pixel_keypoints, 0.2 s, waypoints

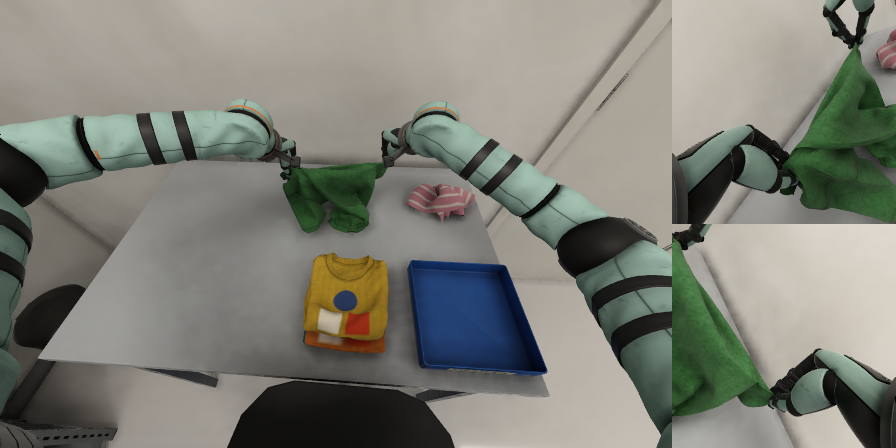R 129 -162 629, 2 44 90, -31 -85 42, 0, tips 13 33 105, 18 42 105, 5 39 105. L -111 -126 604, 1 58 82, -21 80 -56, 0, tips 13 -32 105, 17 -46 106, 3 -42 106. Base. Camera 560, -1 -62 -79

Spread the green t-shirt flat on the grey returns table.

R562335447554403453549391459t502520492i497486493m500494497 L438342455447416464450408464t502480492i499511496m502508496 B500500500
